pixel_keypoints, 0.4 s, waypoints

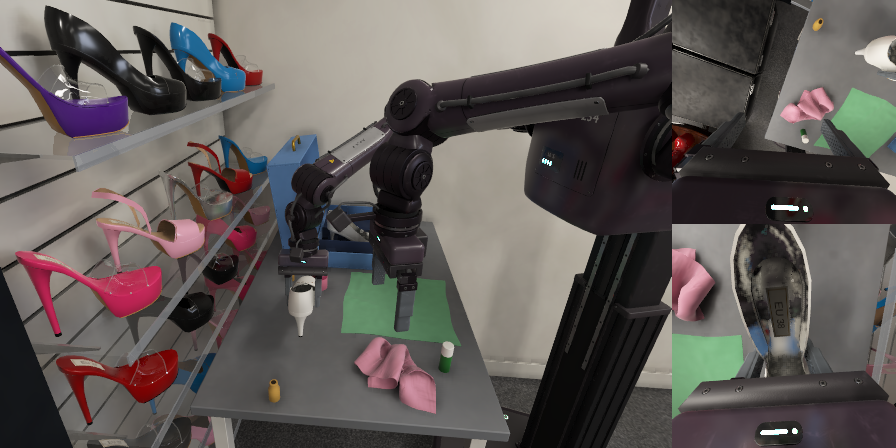R -76 180 901, -3 97 26, -100 -3 0, 54. L 83 116 600, -2 91 42, -18 -41 89, 110. Base. Camera 629, 2 -91 -42

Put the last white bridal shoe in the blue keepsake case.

R481505539491578531465572548 L558506500540576500566649500 B500500500
